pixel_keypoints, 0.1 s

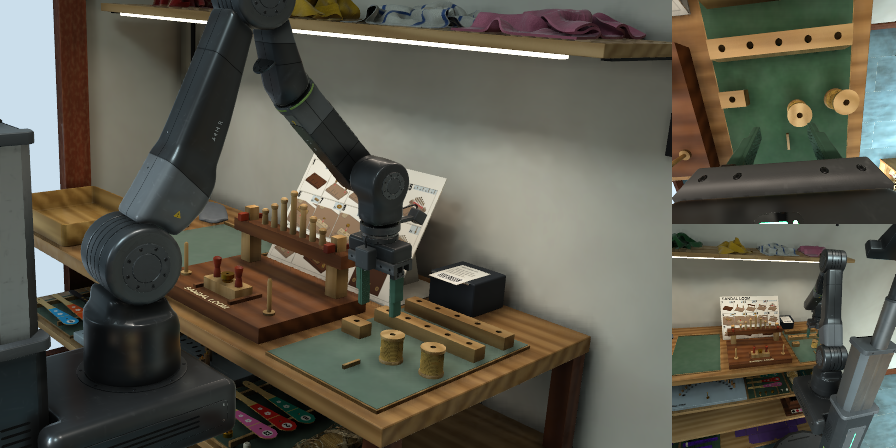R 76 140 1461, 0 95 32, 68 23 -70, 66. Base. Camera 626, 5 -96 -26

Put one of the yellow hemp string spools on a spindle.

R555528494536614494571635494
